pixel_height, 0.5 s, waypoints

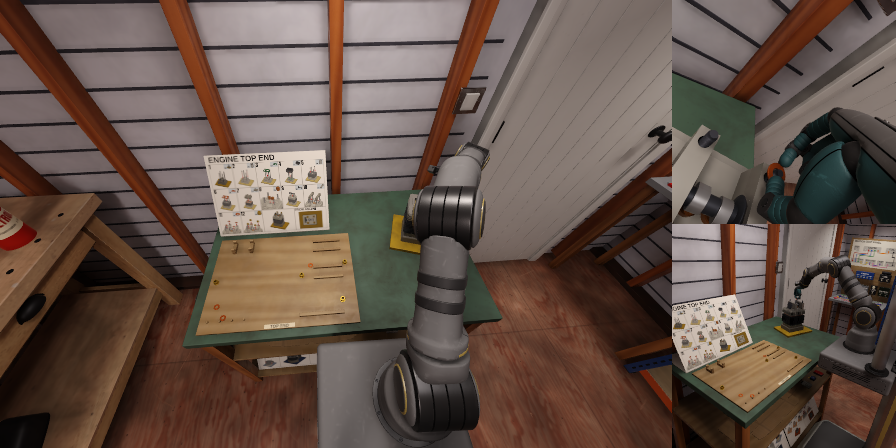R 363 527 594, 0 100 -1, 48 0 88, 6, tips 15 25 91, 15 50 92, 5 37 54. Base. Camera 746, 0 76 65, 100 0 0

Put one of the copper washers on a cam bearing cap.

R446191211501500501494t501504498i500497499m500500500 B500500500
